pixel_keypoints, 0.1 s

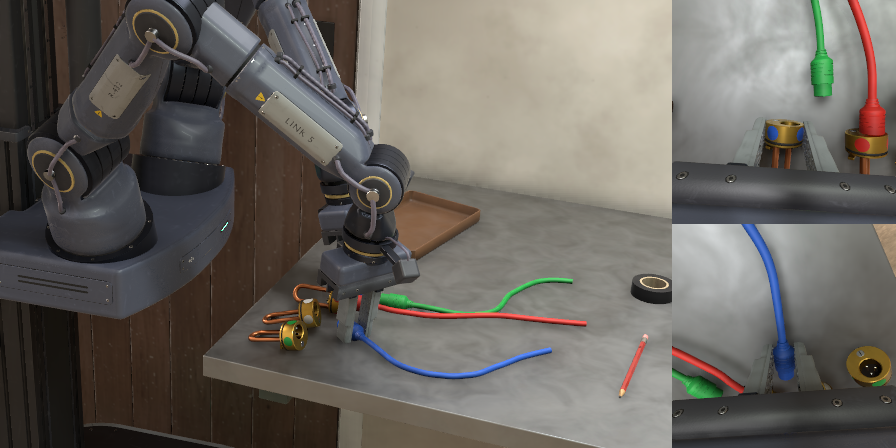R 24 137 1461, -13 86 50, -82 19 -53, 21. L 42 79 1597, 20 94 27, -43 33 -84, 37. Camera 1527, 4 -92 -39

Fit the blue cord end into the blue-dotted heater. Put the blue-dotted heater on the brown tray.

R530539500524652496511658504 L512462500525584510532577490
